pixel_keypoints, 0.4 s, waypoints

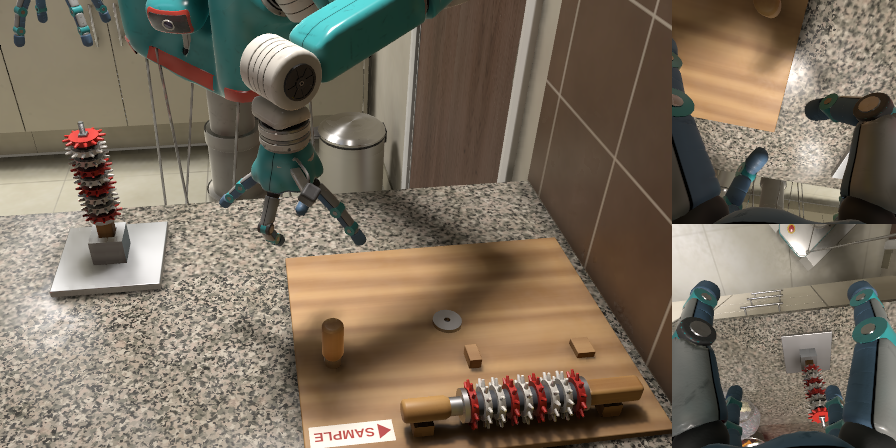R -430 -311 1089, 0 81 59, 71 41 -57, 126, tips 0 -73 123, 72 0 123, 0 72 123, -72 0 123. L -58 4 880, 1 79 61, -42 56 -72, 47, tips 0 31 115, 95 0 109, 0 -29 111, -96 0 109. Base. Camera 1568, 0 -81 -59

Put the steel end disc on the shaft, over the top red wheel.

R210113500208189500252224500 L528429514517567514535525510t500501499i502500499m500499501r499500500 B500500500
